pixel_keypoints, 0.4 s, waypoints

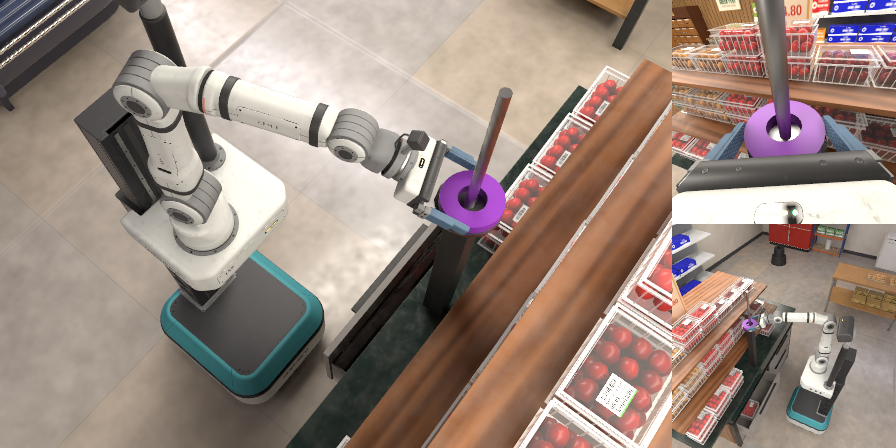R 223 -44 1072, 88 44 19, -33 85 -41, 109. Camera 2032, -3 -44 -90

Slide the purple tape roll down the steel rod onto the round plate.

R570411499641411501622510499
